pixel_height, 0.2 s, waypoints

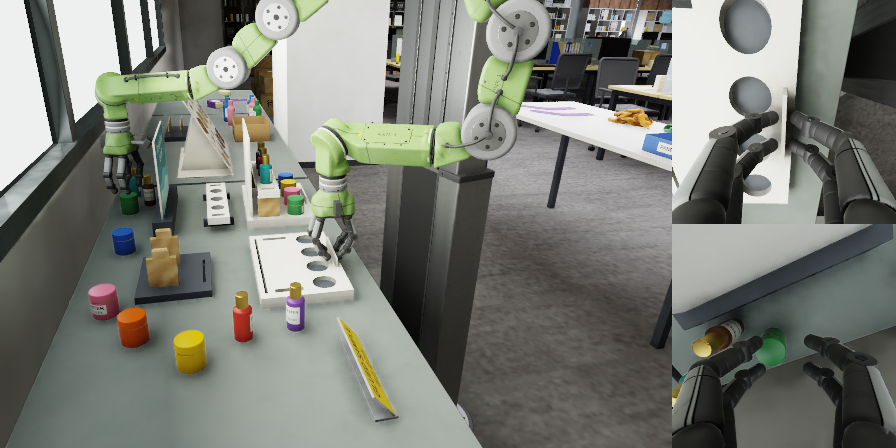R -560 447 1276, 0 100 0, -11 0 -99, 45, tips 18 -31 147, 18 30 147, -18 30 147, -18 -30 147. L 4 494 1000, 1 100 2, 97 -1 25, 12, tips 18 14 146, 18 -14 146, -18 -14 147, -18 14 146. Base. Camera 536, 1 39 92, 100 -3 0

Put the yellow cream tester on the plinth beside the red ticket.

R126184088500500500499t500500501i500500500m500500500r500500500 L329240068500500500510t500506500i500494500m500494500r500506500 B500500500
